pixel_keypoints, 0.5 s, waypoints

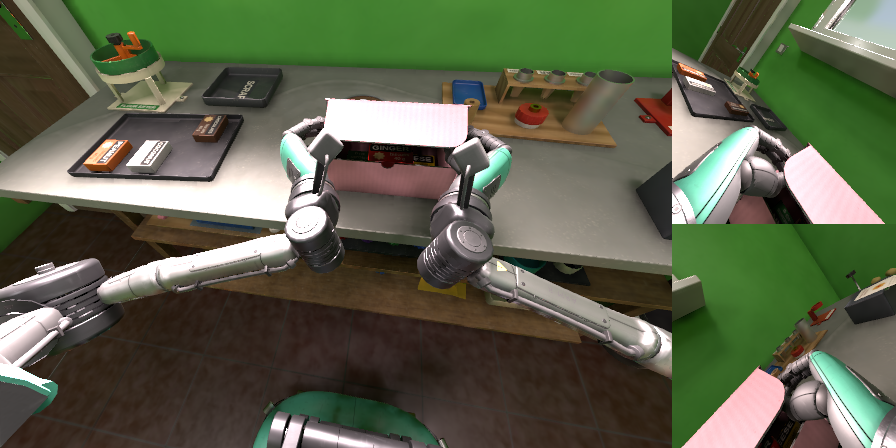R 185 -131 413, -19 -66 73, 97 -26 2, 1, tips 17 41 125, 25 59 127, 6 55 126, -10 43 56, -22 41 51. L -9 -152 436, 51 -58 63, 85 47 -26, 2, tips 16 -41 125, 25 -59 126, 7 -56 126, -10 -43 56, -22 -42 51. Base. Head 10 41. Camera 363, -4 -60 -80

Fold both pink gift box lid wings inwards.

R685390433620348462630343463t499515494i496485494m499489494r500499500l500500500 L440364448494336470486331469t500485494i497514495m498512494r500501500l500500501 B500500500
